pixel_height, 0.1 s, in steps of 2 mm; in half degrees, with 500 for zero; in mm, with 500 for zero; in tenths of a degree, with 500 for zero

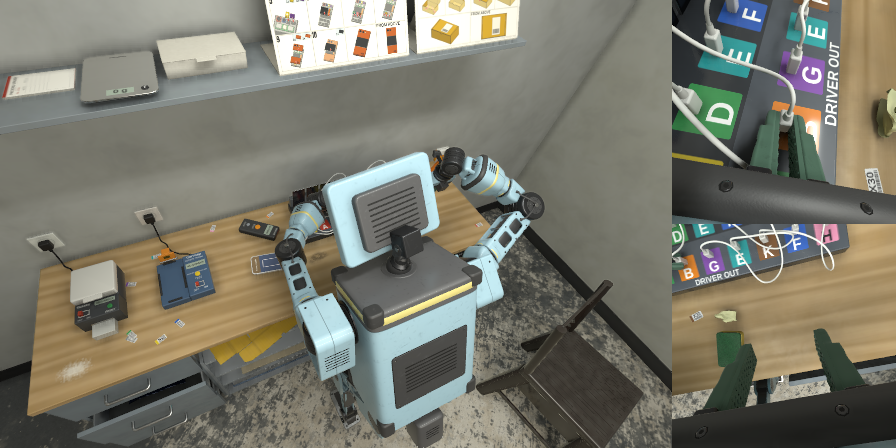R 417 931 914, -12 96 24, 91 1 40, 56. L 131 1177 997, 67 68 29, 40 0 -92, 10. Base. Camera 2036, 5 78 62, 100 -6 0

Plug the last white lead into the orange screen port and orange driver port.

R426190552500500500500 L346215418497500504490 B500500500
